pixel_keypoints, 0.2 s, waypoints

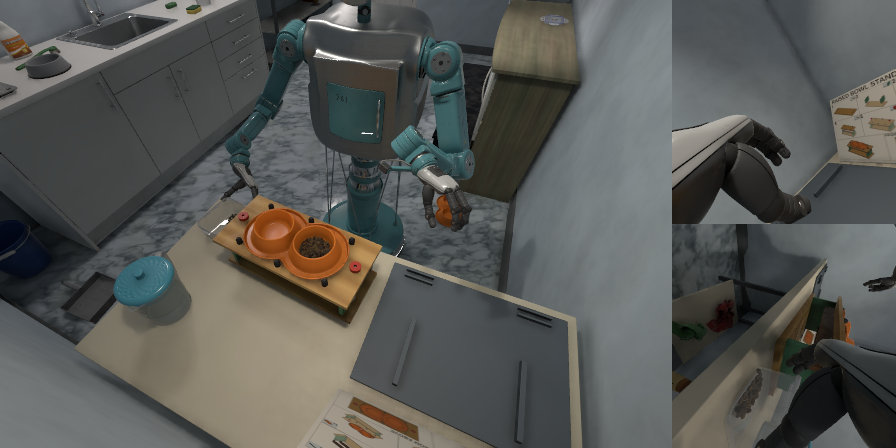R -333 -62 1038, -43 90 -8, 85 38 -36, 96, tips 15 -18 121, 21 111 122, 4 111 123. L 250 -1 711, 14 98 17, -49 -8 87, 52, tips 15 -13 124, 21 -80 125, 4 -80 125. Base. Camera 787, -3 -65 -76

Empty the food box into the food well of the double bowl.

R412440497384477498409497498t500499500i500501500m500501500 L602420500595496496618500504t500500500i500500500m500501500 B500500500
